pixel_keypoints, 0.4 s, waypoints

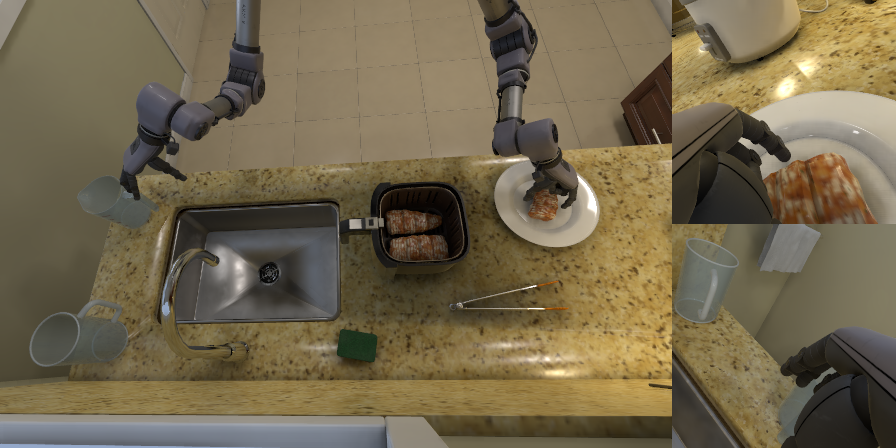R -448 -98 805, 4 51 86, -91 37 -18, 96, tips 15 -12 123, 26 105 124, 5 106 125, -16 106 122, -40 102 103. L 583 -67 881, 5 56 83, -98 -15 16, 55, tips 15 1 124, 25 -94 126, 5 -43 74, -11 -40 66, -27 -38 59. Base. Camera 1786, -9 -37 -92

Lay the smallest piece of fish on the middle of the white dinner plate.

L736391452699446451735448439t500507500i501493500m500500500r500500500l500500499 B500500500
